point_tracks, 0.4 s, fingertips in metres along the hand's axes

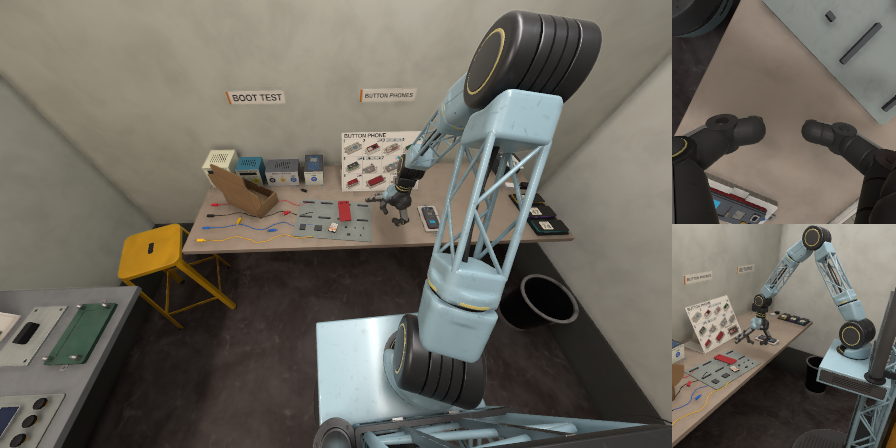R 240 -31 1002, -9 61 79, -56 -68 47, 33, tips 0 -29 158, 30 125 157, 0 27 160, -30 125 157. Camera 1639, 0 -61 -79
0: (396.7, 197.3, 0.908)
1: (392.6, 220.0, 0.990)
2: (384.6, 212.1, 1.015)
3 thumb: (0.000, -0.029, 0.158)
4 index: (0.030, 0.125, 0.157)
5 middle: (0.000, 0.027, 0.160)
6 ring: (-0.030, 0.125, 0.157)

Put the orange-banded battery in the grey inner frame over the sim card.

0: (371.4, 198.9, 0.906)
1: (370.9, 220.8, 0.991)
2: (361.6, 214.4, 1.010)
4 index: (0.030, 0.124, 0.157)
